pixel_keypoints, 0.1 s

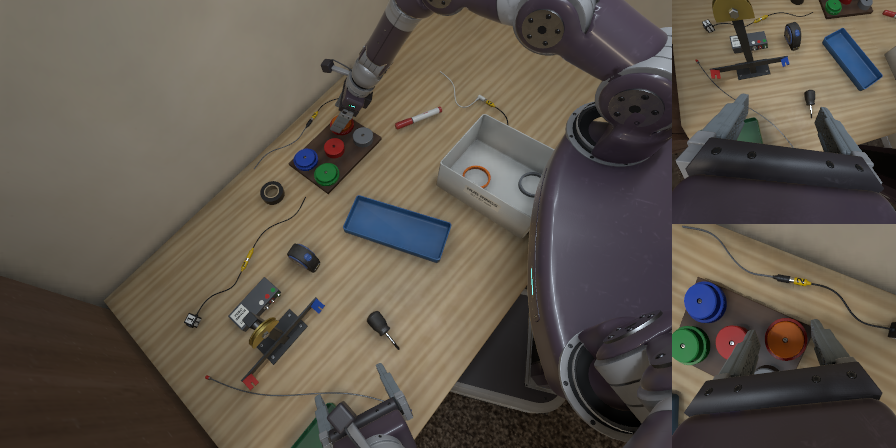R 8 -295 1015, -36 32 87, 16 -91 40, 72. L 26 255 569, -21 -22 95, 90 -43 10, 94. Base. Camera 842, -14 -42 -90

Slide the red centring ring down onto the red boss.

R520297501 L541842500549721500483773500 B500500500
